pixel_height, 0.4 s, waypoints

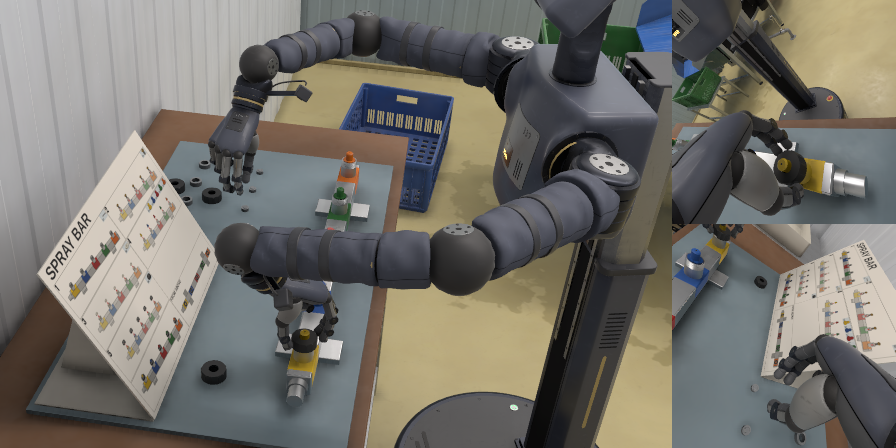R -130 910 1434, 0 100 0, -39 0 -92, 25, tips 15 27 124, 23 67 126, 6 67 125, -10 40 66, -21 39 60. L 4 958 1062, 0 100 -1, -87 -1 -49, 43, tips 15 -17 124, 24 -75 125, 6 -75 125, -10 -42 59, -22 -41 53. Camera 1063, 3 57 82, 100 -5 0

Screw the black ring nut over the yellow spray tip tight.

R240181153t500500500m500500500r500500500l500500499 L304335106501406501501t500499500i499499500m500499500r500501506l500501505
